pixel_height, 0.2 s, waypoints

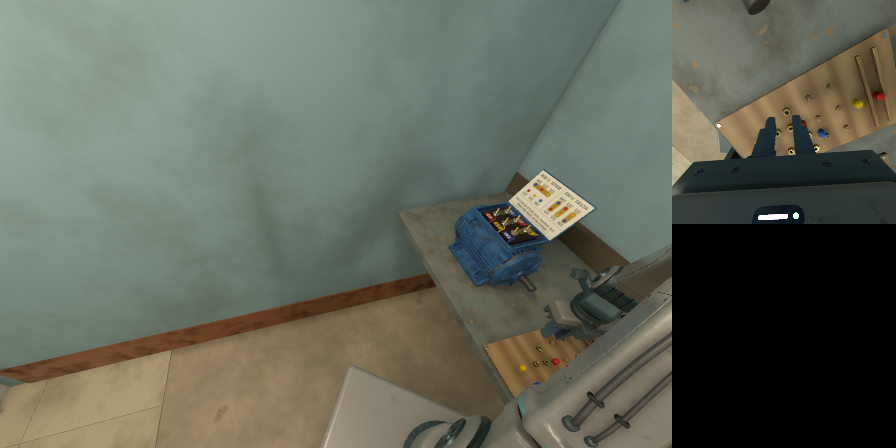R 548 670 254, -1 100 0, 99 1 -17, 21. Base. Camera 749, 0 73 69, 100 0 0

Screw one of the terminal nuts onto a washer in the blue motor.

R548341049500483500500 B500500500
